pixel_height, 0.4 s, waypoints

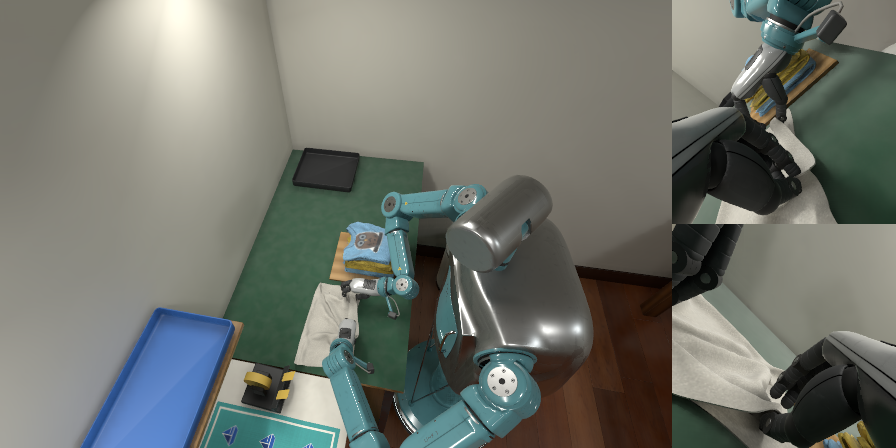R -13 1170 606, -44 88 17, -85 -47 22, 17, tips 16 30 125, 21 62 125, 4 62 125. L -15 1161 455, 2 98 21, -10 21 -97, 0, tips 16 -43 122, 22 -56 125, 4 -55 124. Base. Camera 1195, -4 78 62, 100 5 0

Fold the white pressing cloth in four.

R349294024500500500485t500508500i500492500m500491500 L349335035t501490496i499510496m500501500 B500500500
